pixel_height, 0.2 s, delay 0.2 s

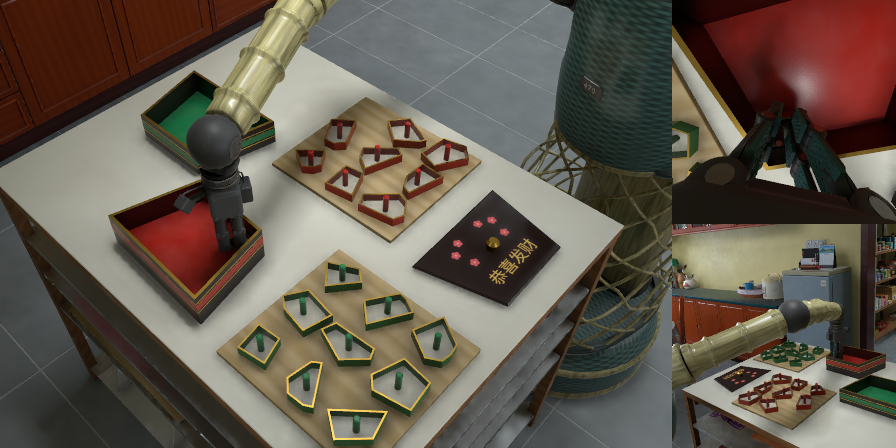R -195 982 857, 0 100 0, -26 0 97, 16. Base. Camera 1049, 0 74 67, 100 0 0

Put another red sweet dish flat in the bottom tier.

R229230082500500500499 B500500500
